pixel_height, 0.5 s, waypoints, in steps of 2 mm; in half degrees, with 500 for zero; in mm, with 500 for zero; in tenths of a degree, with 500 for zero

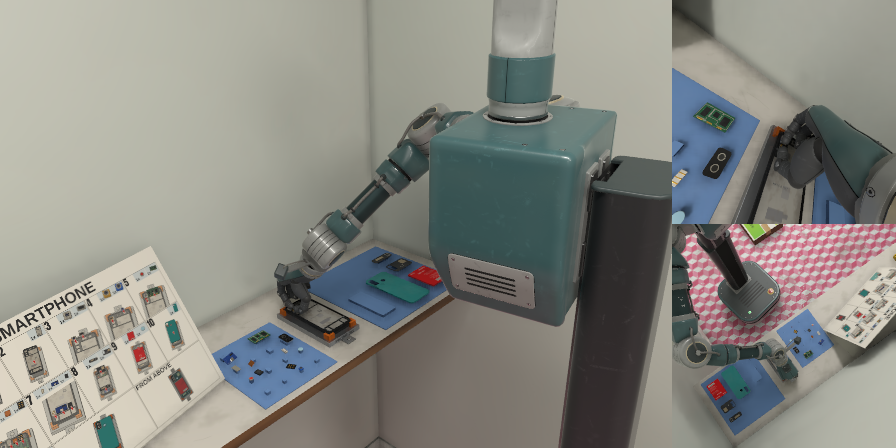R -132 756 1194, 0 100 0, -67 0 74, 0, tips 18 36 106, 19 55 108, 7 44 64, -10 43 57, -22 41 52. Base. Camera 1630, -2 41 91, 100 5 0

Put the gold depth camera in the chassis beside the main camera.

R294310437500500500504t500496500i500504500m500500500r500500500l500500500 B500500500
